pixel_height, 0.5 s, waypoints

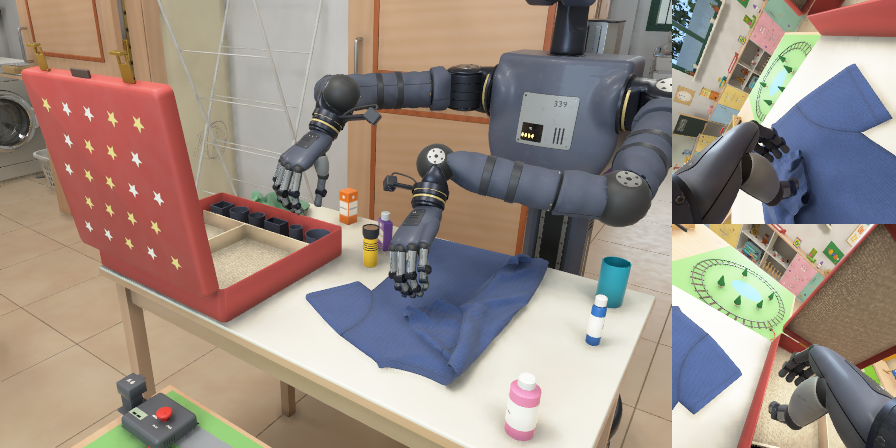R -56 368 985, 0 100 0, -72 0 -69, 38, tips 15 20 124, 21 73 125, 4 73 125, -12 74 121, -28 75 109. L 140 473 856, 20 96 -19, 68 0 74, 37, tips 15 -21 124, 21 -73 125, 4 -73 125, -13 -73 122, -27 -75 109. Base. Camera 533, 0 38 92, 100 0 0

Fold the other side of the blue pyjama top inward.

R314212153500503499501t500500500i500500500m500500500r500500500l500500500 L441244122515505515501t500500500m500500500r500500500l500500500 B500500500
